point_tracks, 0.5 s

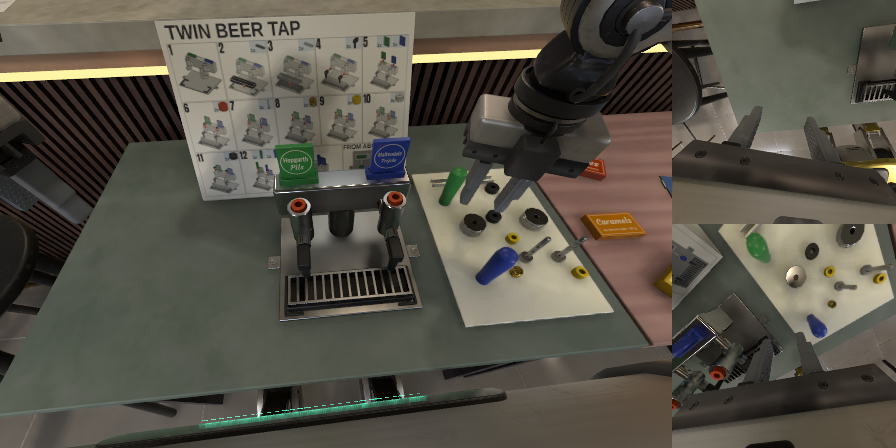R 195 -35 353, 0 57 82, 95 25 -17, 33. L -302 -22 281, 0 57 82, 97 20 -14, 59. Base. Head -6 55. Camera 428, 0 -57 -82
0: (541.3, 113.8, 0.255)
1: (462.7, 191.8, 0.358)
2: (505.1, 201.2, 0.349)
10: (-109.7, 89.2, 0.183)
11: (77.9, 209.3, 0.275)
12: (15.7, 195.0, 0.287)
base: (0.000, 0.000, 0.000)
head: (-0.105, 0.961)

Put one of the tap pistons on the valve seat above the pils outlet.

0: (628.8, 152.5, 0.286)
1: (535.1, 215.9, 0.387)
2: (572.5, 221.1, 0.382)
10: (-109.4, 89.1, 0.183)
11: (77.9, 209.2, 0.275)
12: (15.7, 194.8, 0.287)
head: (-0.108, 0.960)
